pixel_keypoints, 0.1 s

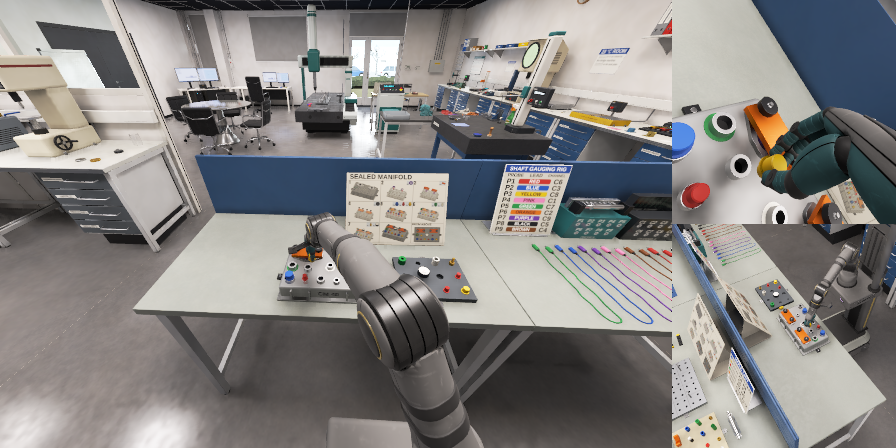R -79 103 734, 0 81 59, -30 -56 77, 13, tips 13 27 105, 20 52 105, 5 52 105. Base. Camera 640, 0 -81 -59

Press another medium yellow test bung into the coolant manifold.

R467508509471554515470548502t500510496i499495498m500494497 B500500500
